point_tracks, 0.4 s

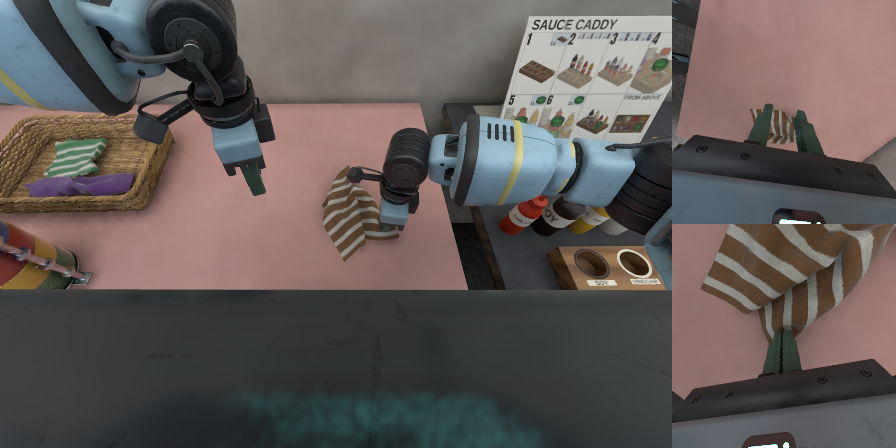R 113 1 601, -1 51 86, 15 -85 51, 2. L -128 -73 418, -1 50 87, -31 -82 47, 31. Base. Head 0 60. Camera 1354, 0 -50 -87
0: (395.4, 191.2, 0.498)
1: (384.4, 227.6, 0.595)
2: (384.9, 219.6, 0.606)
10: (228.5, 111.0, 0.314)
11: (251.6, 165.2, 0.430)
12: (257.1, 189.3, 0.405)
base: (0.000, 0.000, 0.000)
head: (0.002, 1.048)

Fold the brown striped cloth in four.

0: (404.0, 191.3, 0.495)
1: (391.8, 228.2, 0.593)
2: (391.7, 219.5, 0.604)
10: (271.8, 144.5, 0.359)
11: (279.7, 185.8, 0.474)
12: (291.9, 206.7, 0.452)
